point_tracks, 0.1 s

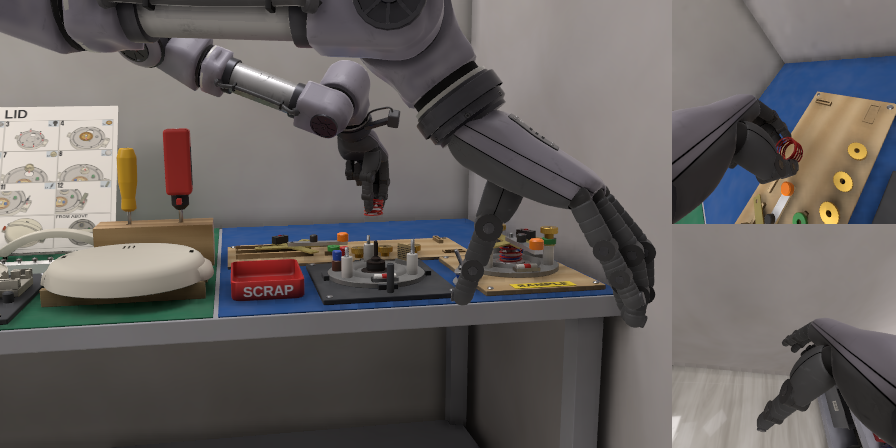R 153 52 510, 1 99 17, 95 4 -30, 96, tips 15 -12 123, 26 105 124, 5 106 125, -16 106 122, -40 102 103. L 66 -39 1228, 1 99 17, -35 16 -92, 29, tips 15 -24 125, 22 -68 125, 5 -67 125, -12 -43 56, -28 -40 51. Base. Camera 253, -1 -99 -17
0: (549.2, 129.7, 0.489)
1: (463.4, 288.7, 0.527)
2: (627.9, 299.5, 0.493)
3: (0.015, -0.012, 0.123)
4: (0.026, 0.105, 0.124)
5: (0.005, 0.106, 0.125)
6: (-0.016, 0.106, 0.122)
7: (-0.040, 0.102, 0.103)
10: (372.0, 132.8, 1.208)
11: (368.0, 202.8, 1.206)
12: (376.4, 199.2, 1.251)
13: (0.015, -0.024, 0.125)
14: (0.022, -0.068, 0.125)
15: (0.005, -0.067, 0.125)
16: (-0.012, -0.043, 0.056)
17: (-0.028, -0.040, 0.051)
base: (0.000, 0.000, 0.000)

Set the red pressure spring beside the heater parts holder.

0: (549.6, 129.6, 0.488)
1: (463.6, 289.1, 0.526)
2: (628.6, 300.0, 0.491)
10: (371.5, 155.4, 1.222)
11: (369.0, 224.0, 1.226)
12: (374.9, 220.9, 1.258)
13: (0.016, -0.035, 0.122)
14: (0.021, -0.062, 0.124)
15: (0.005, -0.062, 0.123)
16: (-0.012, -0.042, 0.056)
17: (-0.027, -0.040, 0.051)
